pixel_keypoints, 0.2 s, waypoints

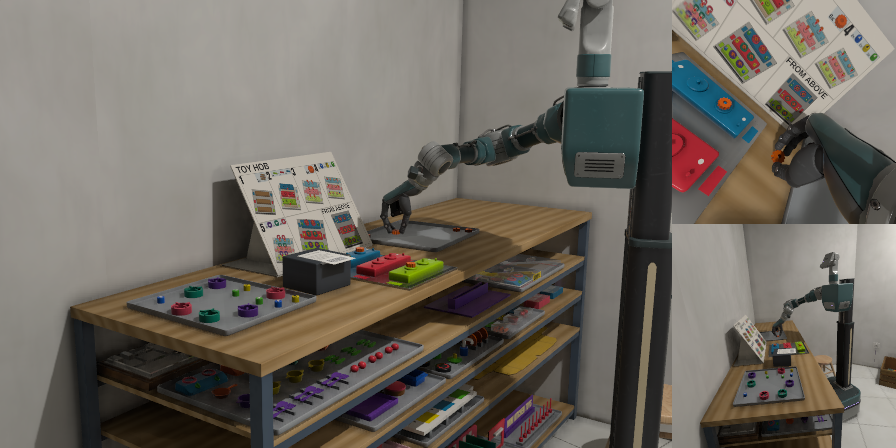R 165 12 2026, 1 98 20, -87 -10 49, 16, tips 15 30 125, 24 61 126, 6 61 125, -10 41 59, -21 40 54. Base. Camera 484, 0 -98 -20

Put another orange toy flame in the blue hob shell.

R559443477563511479556509475t501506498i499495499m500499500r501500500l501499500
